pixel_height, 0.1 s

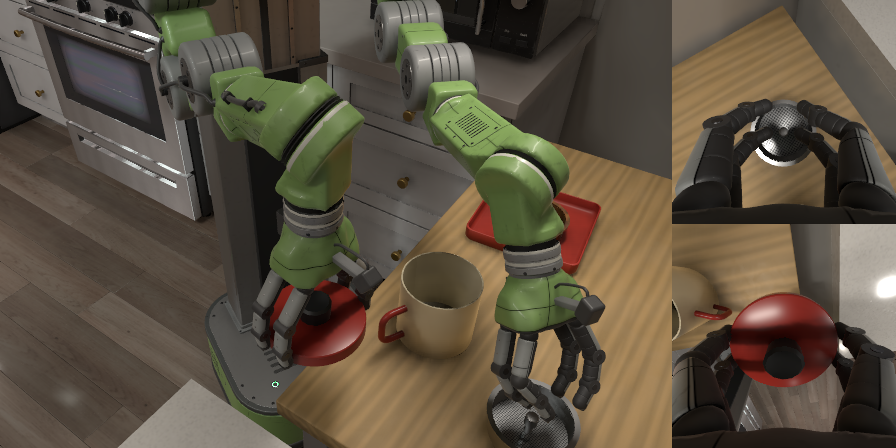R -22 518 453, -1 100 0, -72 0 -70, 106, tips 18 -61 147, 18 61 147, -18 62 147, -18 -62 147. L 246 568 383, 19 85 -50, -93 0 -36, 27, tips 18 21 146, 18 -21 147, -18 -21 146, -18 21 146. Base. Camera 662, 0 64 77, 100 0 0

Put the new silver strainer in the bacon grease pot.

R315318144500500500485t498537499i506440492m506444494r506559493 L550400086500500500501t500500500i500500500m500500500r500500500 B500500500
